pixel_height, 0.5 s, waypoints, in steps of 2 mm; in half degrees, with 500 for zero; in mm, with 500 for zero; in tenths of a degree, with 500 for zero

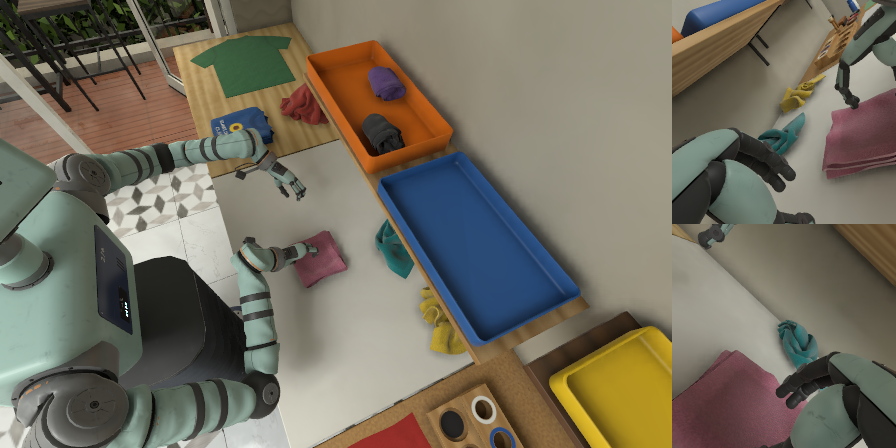R -89 849 384, 17 97 17, 90 -22 38, 48, tips 13 9 105, 18 70 106, 3 70 106. L -126 793 566, 20 96 -18, -90 25 36, 30, tips 12 -18 104, 18 -61 105, 3 -61 105. Base. Camera 1696, 1 86 51, 100 -1 0

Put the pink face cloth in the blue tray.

R297262409502500494501t500499500i500499500m500501500 L292195451500500500501t500500500i500501500m500500500 B500500500
